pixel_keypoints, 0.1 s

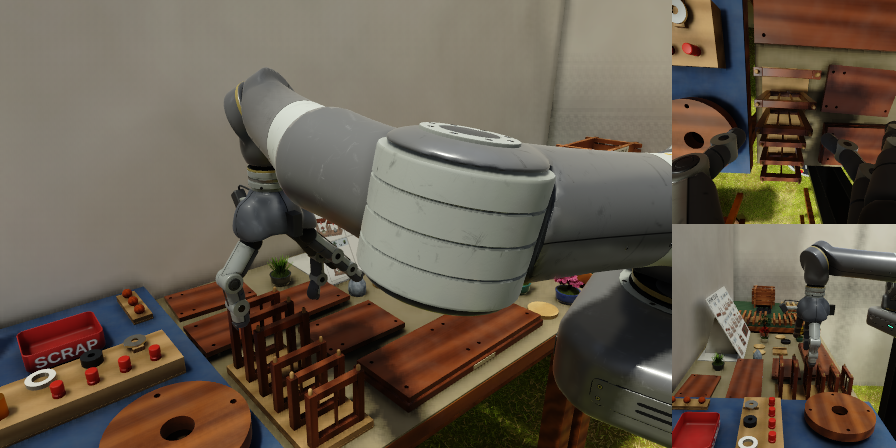R -85 112 730, 3 94 35, 79 -23 56, 102, tips 0 -64 176, 30 125 157, 0 61 178, -30 125 157. Base. Camera 524, -3 -94 -35

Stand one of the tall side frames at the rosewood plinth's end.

R439509502406643500479602503t500500501i500501500m500500500r500501500
